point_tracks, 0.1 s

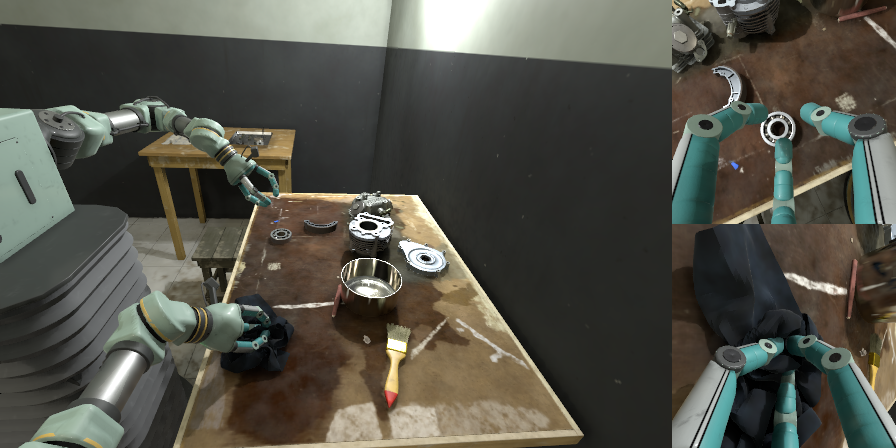R -161 226 660, 51 32 80, 86 -9 -50, 2, tips 0 -8 148, 7 6 149, -8 7 148. L -200 -75 902, 66 71 23, 2 28 -96, 35, tips 0 26 147, 22 -13 147, -22 -13 147. Camera 556, 5 -86 -51
0: (214.7, 325.2, 0.564)
1: (256.6, 327.6, 0.666)
2: (264.2, 328.4, 0.655)
3: (0.000, -0.008, 0.148)
4: (0.007, 0.006, 0.149)
5: (-0.008, 0.007, 0.148)
10: (237.2, 166.8, 0.875)
11: (265.4, 199.5, 0.876)
12: (268.9, 195.8, 0.929)
13: (0.000, 0.026, 0.147)
14: (0.022, -0.013, 0.147)
15: (-0.022, -0.013, 0.147)

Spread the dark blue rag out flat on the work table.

0: (211.2, 333.3, 0.551)
1: (250.0, 334.2, 0.659)
2: (266.8, 336.3, 0.635)
3: (0.000, 0.017, 0.132)
4: (-0.022, -0.013, 0.124)
5: (0.021, -0.012, 0.124)
10: (237.4, 166.9, 0.875)
11: (265.5, 199.6, 0.876)
12: (269.0, 195.9, 0.929)
